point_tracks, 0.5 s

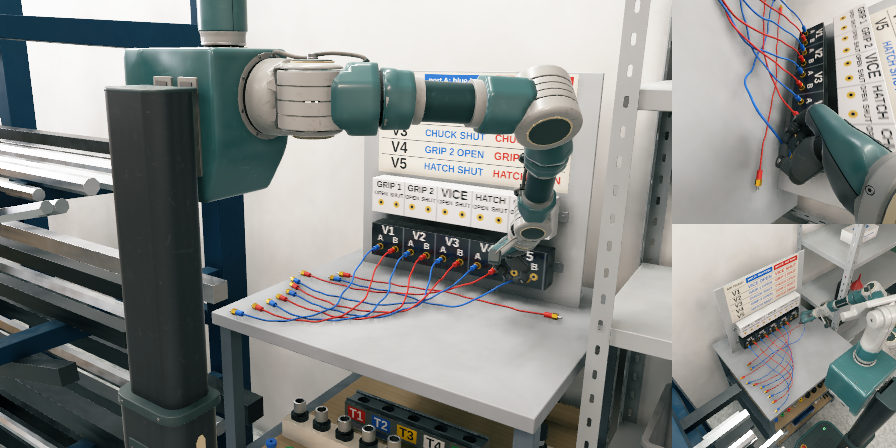R 392 126 1373, 42 78 46, -52 -21 83, 0, tips 17 39 107, 19 52 109, 6 45 62, -10 43 56, -22 42 51. Base. Camera 562, 0 -97 -26
0: (498.1, 238.5, 1.318)
1: (518.4, 282.1, 1.365)
2: (511.4, 279.4, 1.382)
3: (0.017, 0.039, 0.107)
4: (0.019, 0.052, 0.109)
5: (0.006, 0.045, 0.062)
6: (-0.010, 0.043, 0.056)
7: (-0.022, 0.042, 0.051)
base: (0.000, 0.000, 0.000)

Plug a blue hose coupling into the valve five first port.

0: (493.0, 241.8, 1.334)
1: (506.2, 281.9, 1.399)
2: (497.8, 280.0, 1.411)
3: (0.019, 0.051, 0.100)
4: (0.022, 0.040, 0.101)
6: (-0.010, 0.044, 0.055)
7: (-0.022, 0.041, 0.050)
